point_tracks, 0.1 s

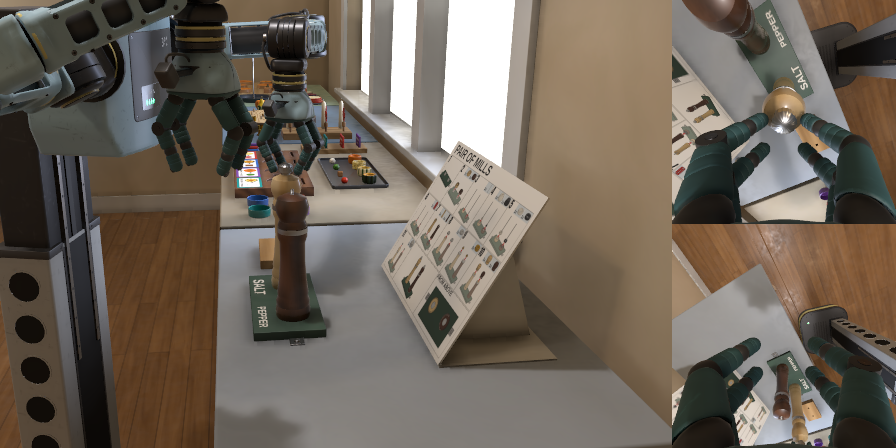R -162 -81 892, -1 95 31, -95 -11 30, 48, tips 18 -32 131, 19 32 131, -19 32 131, -19 -32 131. L -83 -108 1289, -1 95 31, -93 -12 35, 32, tips 18 25 131, 19 -24 131, -19 -24 131, -19 24 131. Base. Camera 542, 1 -95 -31
0: (201.0, 61.1, 0.855)
1: (230.2, 161.0, 0.882)
2: (181.7, 156.6, 0.902)
3: (0.018, -0.032, 0.131)
4: (0.019, 0.032, 0.131)
5: (-0.019, 0.032, 0.131)
6: (-0.019, -0.032, 0.131)
10: (288.6, 96.5, 1.252)
11: (276.1, 161.8, 1.298)
12: (302.3, 164.5, 1.280)
13: (0.018, 0.025, 0.131)
14: (0.019, -0.024, 0.131)
15: (-0.019, -0.024, 0.131)
16: (-0.019, 0.024, 0.131)
base: (0.000, 0.000, 0.000)

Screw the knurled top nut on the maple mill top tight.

0: (201.0, 61.2, 0.855)
1: (230.1, 161.2, 0.881)
2: (181.7, 156.7, 0.902)
10: (282.3, 96.3, 1.253)
11: (268.6, 163.5, 1.283)
12: (297.1, 162.3, 1.296)
